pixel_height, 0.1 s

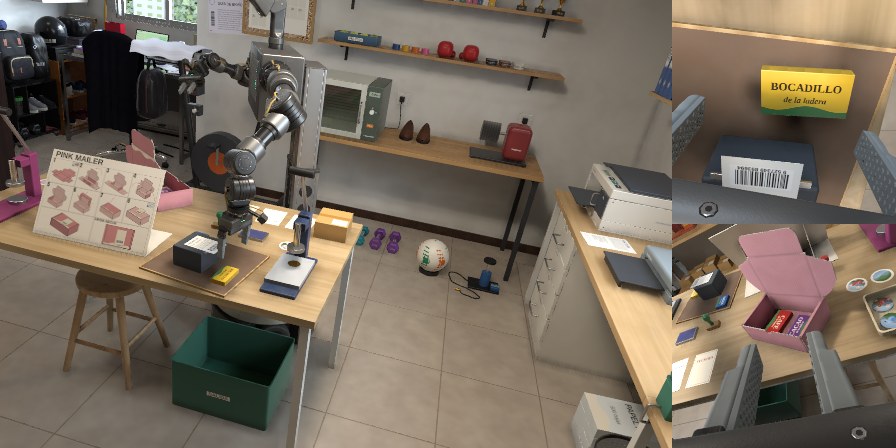R -644 547 2443, -10 35 -93, -96 19 18, 34. L -229 798 1448, -7 100 5, -47 1 -88, 110. Base. Camera 914, 5 42 90, 99 -13 0

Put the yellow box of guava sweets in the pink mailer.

R184090367 L235251111498492500500 B500500500
